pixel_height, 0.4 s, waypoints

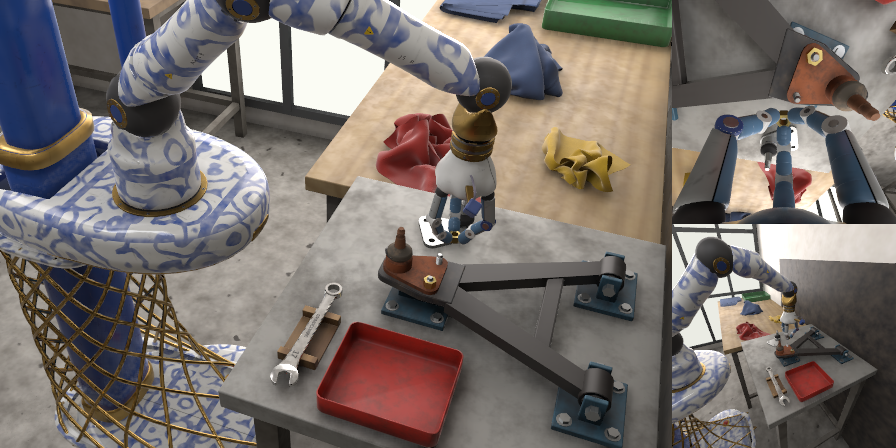R 186 690 845, -4 100 1, -84 -4 55, 12, tips 0 -14 146, 12 6 146, -11 6 146. Base. Camera 801, 0 62 78, 100 0 0

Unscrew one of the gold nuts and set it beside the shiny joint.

R487217108498592499488t500512494i485492491m514492492 B500500500
